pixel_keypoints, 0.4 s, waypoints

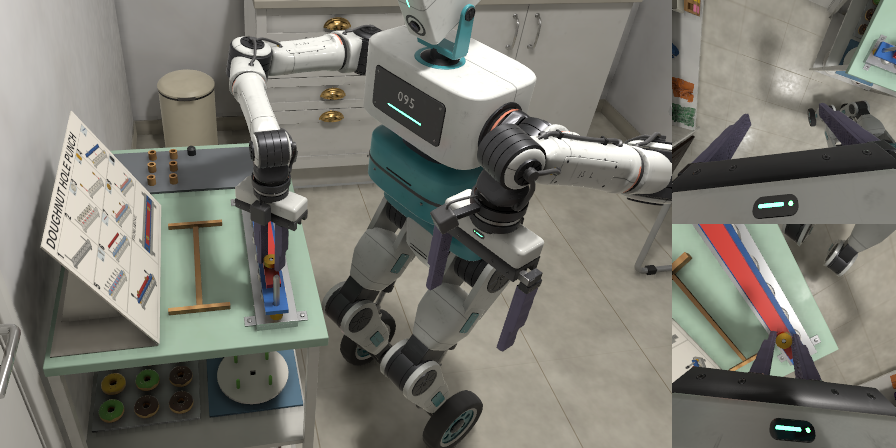R -127 69 1285, -6 77 64, 87 35 -34, 29. L 188 120 927, -6 77 64, -61 -54 59, 128. Base. Camera 972, 6 -77 -64

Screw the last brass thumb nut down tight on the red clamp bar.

R435480500434541505436561495 L647530501 B500500500
